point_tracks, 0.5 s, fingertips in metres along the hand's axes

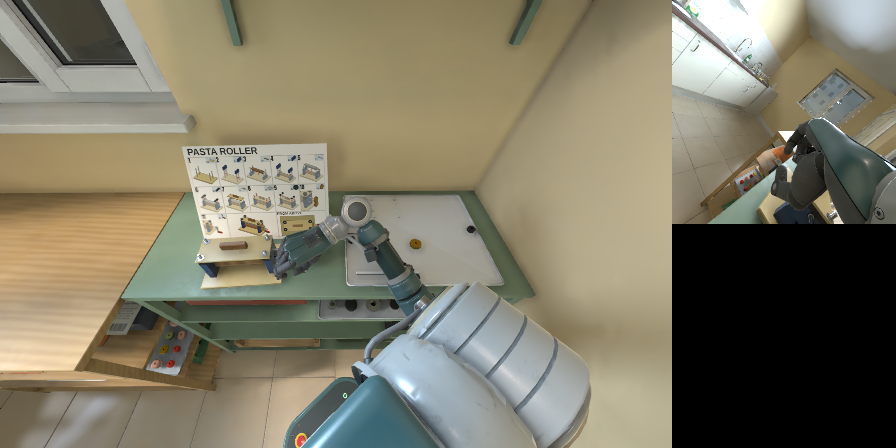R -115 125 540, -52 69 51, -67 5 -74, 9, tips 18 30 107, 18 64 108, 6 44 74, -10 40 66, -22 39 60. Base. Head -39 50. Camera 620, 0 -64 -77
0: (309.9, 242.8, 0.479)
1: (292.0, 273.6, 0.551)
2: (282.0, 276.2, 0.529)
3 thumb: (0.018, 0.030, 0.107)
4 index: (0.018, 0.064, 0.108)
5 middle: (0.006, 0.044, 0.074)
6 ring: (-0.010, 0.040, 0.066)
7 little: (-0.022, 0.039, 0.060)
base: (0.000, 0.000, 0.000)
head: (-0.680, 0.874)

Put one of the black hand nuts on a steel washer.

0: (362.8, 238.6, 0.517)
1: (348.7, 267.3, 0.601)
2: (338.7, 266.1, 0.592)
3 thumb: (0.018, 0.029, 0.107)
4 index: (0.017, 0.064, 0.108)
5 middle: (0.006, 0.044, 0.073)
6 ring: (-0.010, 0.040, 0.065)
7 little: (-0.021, 0.039, 0.060)
